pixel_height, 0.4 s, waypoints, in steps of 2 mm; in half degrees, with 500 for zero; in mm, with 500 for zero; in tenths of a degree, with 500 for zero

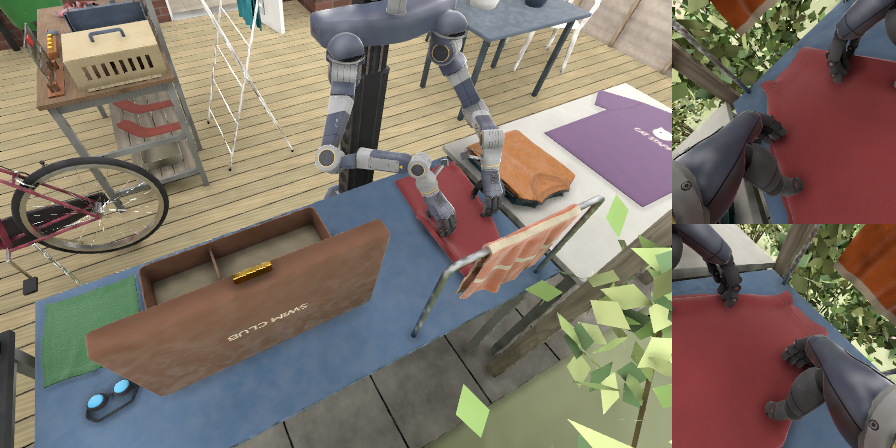R 385 981 778, 8 100 4, 66 -2 -75, 71, tips 15 4 124, 21 90 126, 4 90 125, -12 91 122, -28 92 108. L 544 981 859, -8 100 -3, -22 2 97, 72, tips 15 -3 124, 21 -90 125, 4 -90 125, -13 -91 122, -27 -91 109. Base. Camera 1806, 2 79 61, 100 -2 0

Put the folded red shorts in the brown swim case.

R438222409t500500500i500500500m500500500r500500500l500500500 L477205409t500500500i500500500m500500500r500500500l500498500 B500500500
